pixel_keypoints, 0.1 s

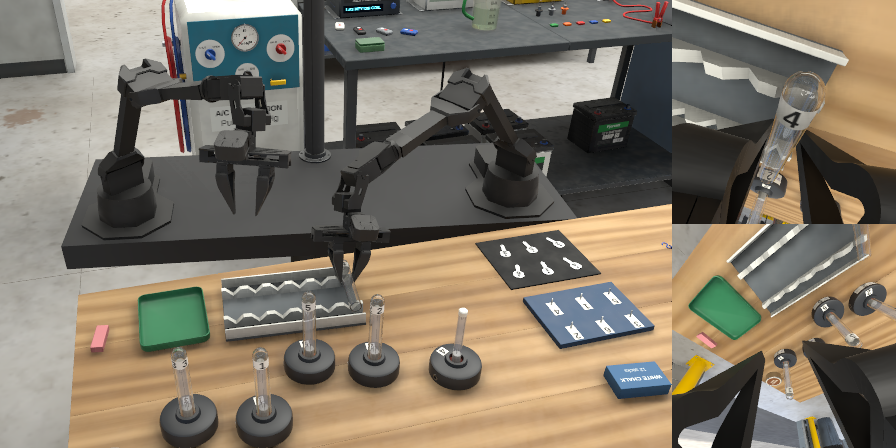R -156 -27 1158, -5 97 25, 99 8 -10, 37. L 22 108 1333, -7 98 18, 97 2 25, 21. Camera 1713, 1 -84 -55

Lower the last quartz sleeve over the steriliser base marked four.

L519478484522569486505568485
